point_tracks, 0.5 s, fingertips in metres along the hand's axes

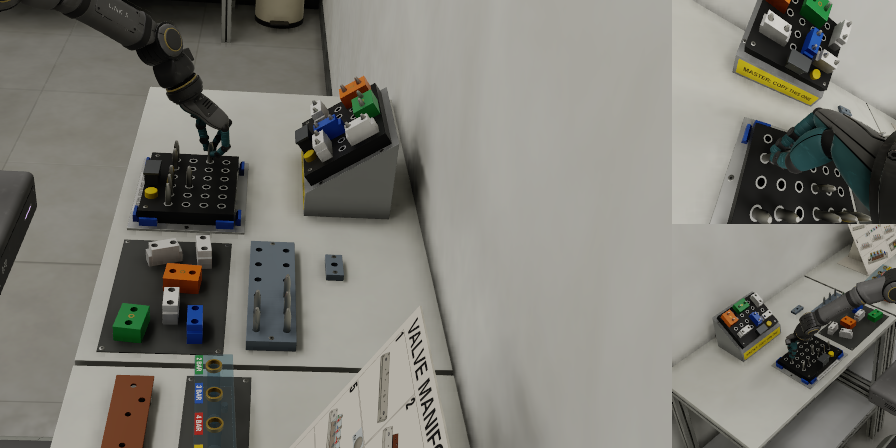R -225 -139 1669, -15 70 70, 90 39 -19, 0, tips 12 31 104, 18 40 105, 3 48 105. Base. Camera 880, 8 -83 -55
0: (214.6, 93.9, 1.585)
1: (205.8, 144.5, 1.671)
2: (215.6, 148.6, 1.667)
3 thumb: (0.012, 0.031, 0.104)
4 index: (0.018, 0.040, 0.105)
5 middle: (0.003, 0.048, 0.105)
base: (0.000, 0.000, 0.000)

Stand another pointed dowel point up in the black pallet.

0: (206.5, 89.8, 1.610)
1: (204.1, 147.4, 1.683)
2: (213.8, 150.0, 1.677)
3 thumb: (0.012, 0.037, 0.102)
4 index: (0.018, 0.042, 0.105)
5 middle: (0.004, 0.044, 0.103)
base: (0.000, 0.000, -0.001)
